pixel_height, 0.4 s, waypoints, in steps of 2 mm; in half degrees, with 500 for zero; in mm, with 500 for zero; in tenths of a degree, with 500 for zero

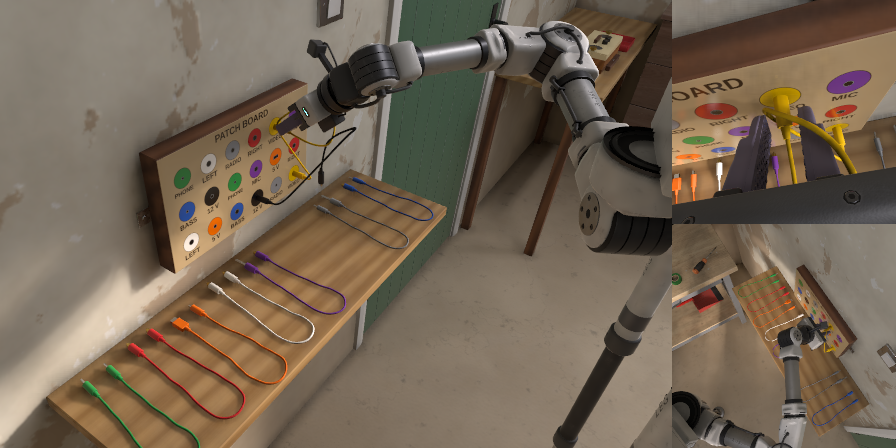R -63 477 923, -61 67 42, 57 0 82, 24. Base. Camera 1608, 3 61 80, 100 -5 0

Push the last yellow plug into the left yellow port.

R309120579499500498501 B500499500
